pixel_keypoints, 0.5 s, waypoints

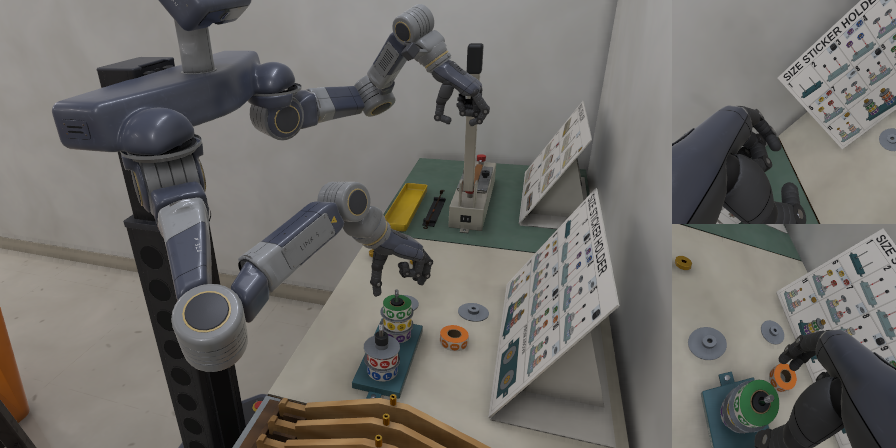R 121 115 1002, 5 89 45, 91 -23 35, 76, tips 15 1 124, 24 92 125, 7 92 125, -10 40 63, -22 40 56. L 270 -213 1127, 6 89 45, -90 -15 42, 23, tips 17 -21 107, 17 -74 108, 6 -43 74, -10 -40 66, -21 -39 59. Base. Camera 697, -5 -89 -45

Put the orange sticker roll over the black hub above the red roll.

R603532472578627470622602478t500499500i500500500m500500500r500500502l501500504 L625269500611352501634354499i500499500m500500500r500500499l500500499 B500500500
